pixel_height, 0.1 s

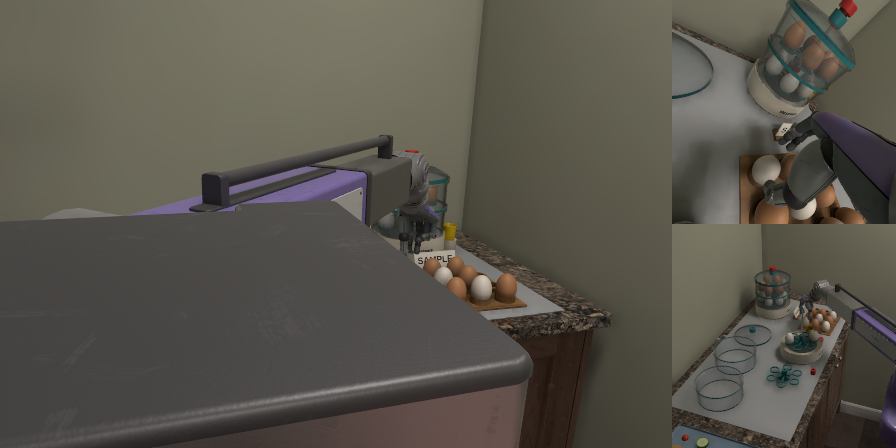R 171 360 1055, 1 100 0, 40 0 92, 53, tips 16 13 122, 24 82 123, 6 81 123, -8 31 78, -18 32 70. Base. Camera 440, 1 27 96, 100 -3 0

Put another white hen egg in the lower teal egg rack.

R408256070500500500501t500500500i500500500r499500500l500500500
